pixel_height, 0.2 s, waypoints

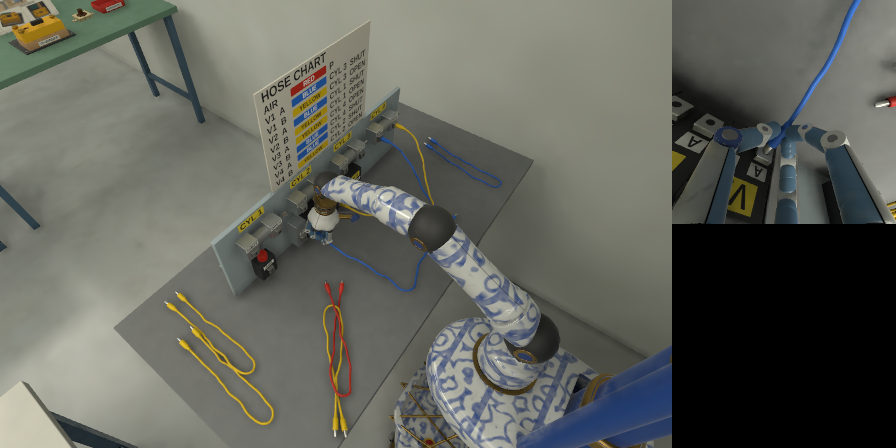R -46 982 717, -9 99 7, -53 1 -85, 5, tips 0 -13 145, 6 7 144, -5 9 142. Base. Camera 1042, 0 79 61, 100 0 0

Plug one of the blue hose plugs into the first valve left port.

R320234063501500501506t499521488i479484481m519482481 B500500500
